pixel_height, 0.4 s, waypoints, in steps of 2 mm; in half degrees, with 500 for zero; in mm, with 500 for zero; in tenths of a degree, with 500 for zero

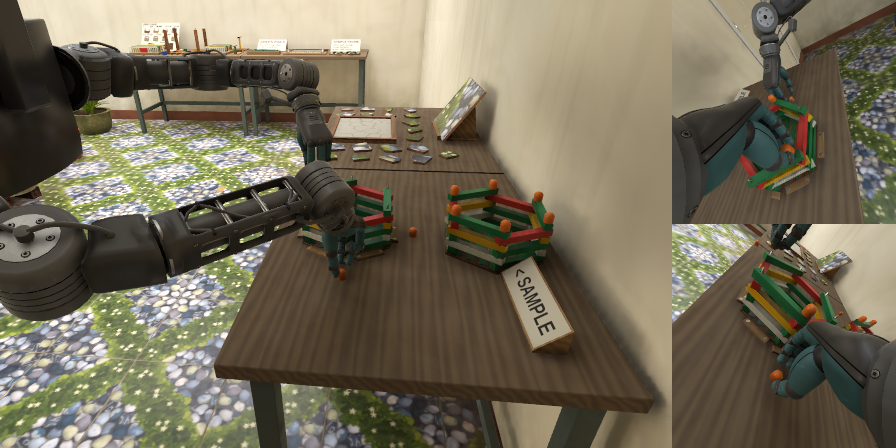R 4 447 659, 1 100 -1, 37 0 93, 29, tips 15 25 124, 24 69 125, 6 69 125, -10 41 66. L -57 350 891, 1 100 0, -40 0 92, 9, tips 15 -32 124, 24 -56 126, 7 -58 125, -11 -43 56. Base. Camera 1280, 0 48 88, 100 1 0

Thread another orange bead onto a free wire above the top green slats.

R339270409500500500500t500500500i500500500m500500500r500500500 L312175460500501501491t502484495i498509496m499509496r500500500 B500501500
